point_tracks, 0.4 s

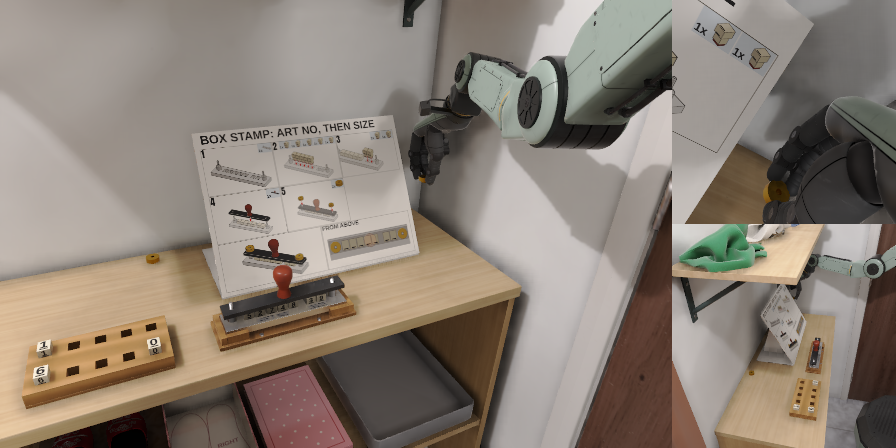R 201 -111 1051, -2 90 44, -28 -42 86, 16, tips 19 38 148, 31 75 150, 8 73 150, -14 51 68. Camera 508, 3 -89 -45
0: (431.0, 119.4, 0.999)
1: (428.8, 175.9, 1.035)
2: (421.6, 170.4, 1.067)
3: (0.019, 0.038, 0.148)
4: (0.031, 0.075, 0.150)
5: (0.008, 0.073, 0.150)
6: (-0.014, 0.051, 0.068)

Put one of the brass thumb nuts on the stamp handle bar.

0: (441.1, 128.4, 0.940)
1: (436.8, 186.6, 0.983)
2: (432.0, 183.0, 1.002)
3: (0.020, 0.053, 0.144)
4: (0.029, 0.066, 0.147)
5: (0.008, 0.066, 0.147)
